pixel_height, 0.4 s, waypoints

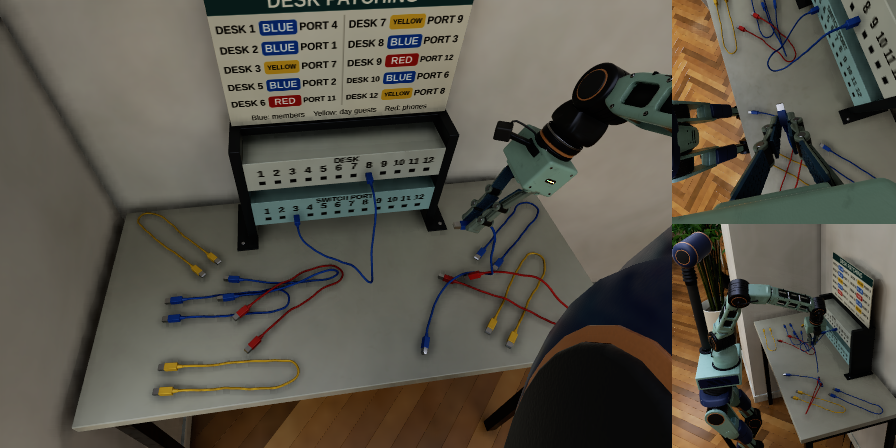R 268 558 482, -40 92 -2, -7 0 100, 13. Base. Camera 820, 1 77 64, 100 -2 0

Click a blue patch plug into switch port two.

R433201267501536501487 B500500500
